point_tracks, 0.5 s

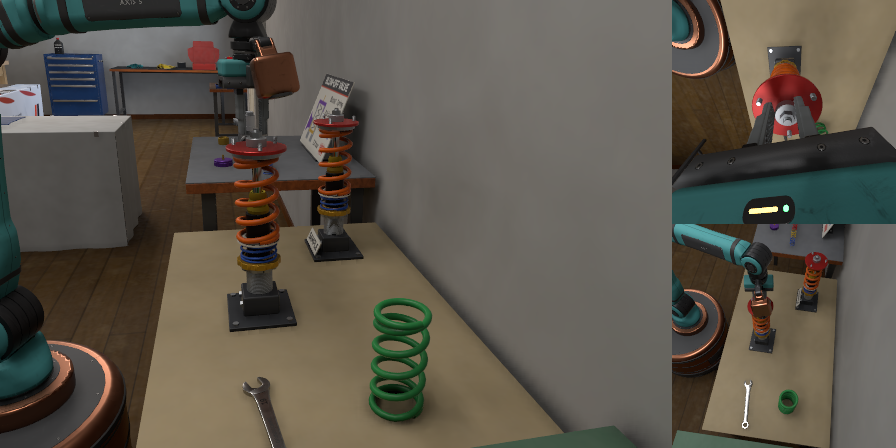R -155 -178 972, -2 94 33, 91 -11 39, 28. Camera 529, 3 -94 -33
0: (249.8, 59.3, 0.932)
1: (238.9, 127.5, 0.962)
2: (264.3, 126.4, 0.981)

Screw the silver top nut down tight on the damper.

0: (244.3, 59.9, 0.917)
1: (242.0, 131.0, 0.931)
2: (250.6, 126.4, 0.982)
